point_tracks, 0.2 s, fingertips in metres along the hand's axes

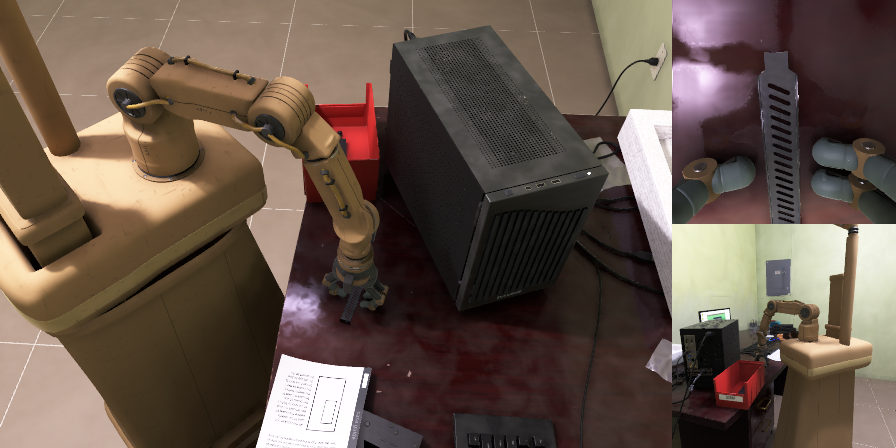R 34 138 1123, 1 63 78, 95 25 -21, 28, tips 0 -22 108, 10 21 109, -10 21 109. Camera 958, -1 -63 -78
0: (354.3, 260.2, 1.029)
1: (340.9, 294.7, 1.128)
2: (365.9, 301.8, 1.117)
3 thumb: (0.000, -0.022, 0.108)
4 index: (0.010, 0.021, 0.109)
5 middle: (-0.010, 0.021, 0.109)

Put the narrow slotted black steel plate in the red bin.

0: (354.5, 260.9, 1.031)
1: (343.5, 295.9, 1.128)
2: (363.5, 301.6, 1.120)
3 thumb: (0.000, -0.017, 0.108)
4 index: (0.010, 0.016, 0.109)
5 middle: (-0.010, 0.016, 0.109)
